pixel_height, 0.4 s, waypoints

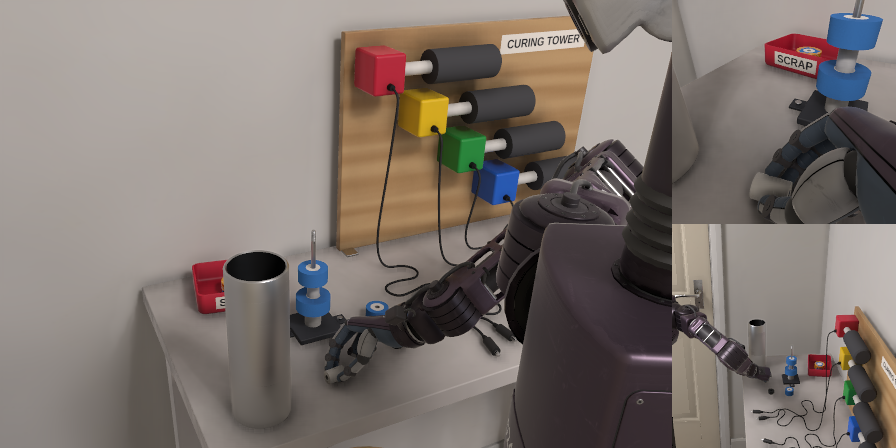R 15 626 775, -54 79 -31, -50 -1 86, 13, tips 13 25 104, 20 49 105, 5 52 105, -8 33 51, -17 33 46. Base. Camera 642, 1 45 90, 100 -2 0

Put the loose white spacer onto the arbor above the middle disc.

R337361030500500500488t500512496i499494498m500495498r500501497l500501497 B500500500
